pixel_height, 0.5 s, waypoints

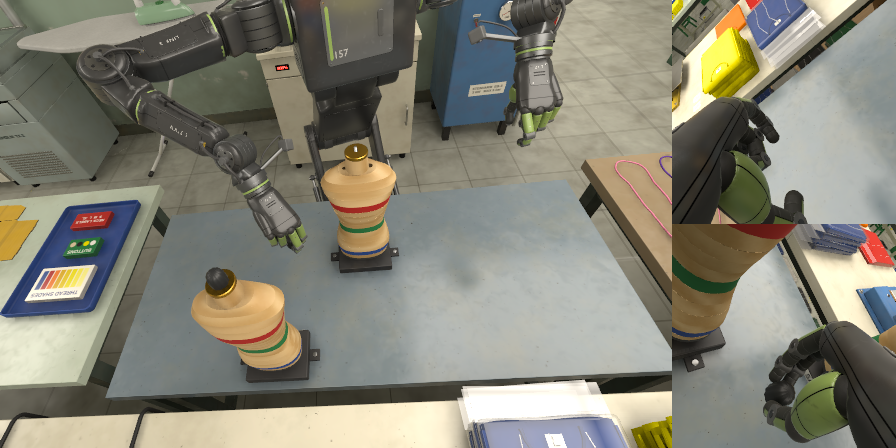R -168 602 437, -2 100 0, 64 1 -77, 18, tips 16 29 124, 24 60 125, 6 64 126, -9 40 58, -21 39 53. L 313 470 568, 1 100 0, 0 0 100, 34, tips 16 -13 110, 15 -81 110, 6 -43 74, -10 -40 66, -22 -39 60. Base. Camera 738, -9 78 61, 99 11 0

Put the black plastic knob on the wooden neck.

R278198274501460500485t500514497i499496499m499491497r499502498l500501498 L513134268500500500499t500500500i500499500m500500499r500500500l500500499 B500499500
